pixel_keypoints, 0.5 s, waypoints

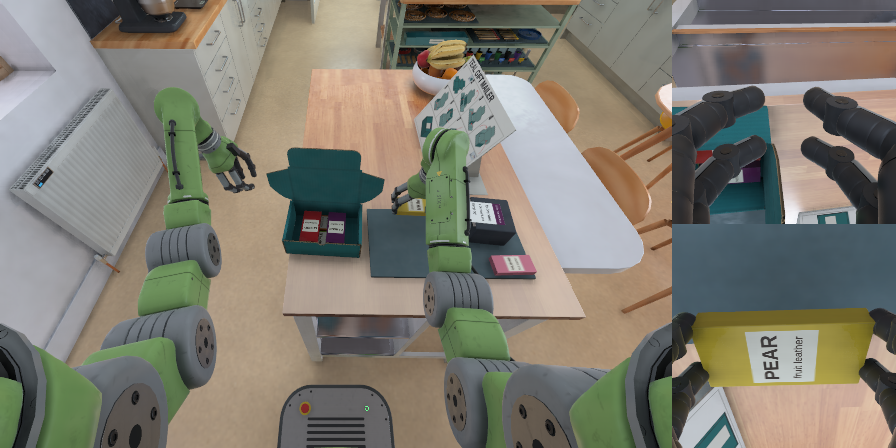R 232 -52 816, 1 42 91, -100 -4 3, 104, tips 19 -61 147, 18 59 147, -18 59 147, -18 -61 147. L -254 -123 790, 28 44 85, 0 -89 46, 23, tips 19 19 146, 18 -20 147, -18 -20 147, -18 20 147. Base. Head 0 55. Camera 734, 0 -57 -82

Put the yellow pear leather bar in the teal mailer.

R566454428577488438537485438t500522501i500468500m500468500r500535500 L383392498411426496409441500t500500500i500500499m500500499r500500499 B500500500 E501500
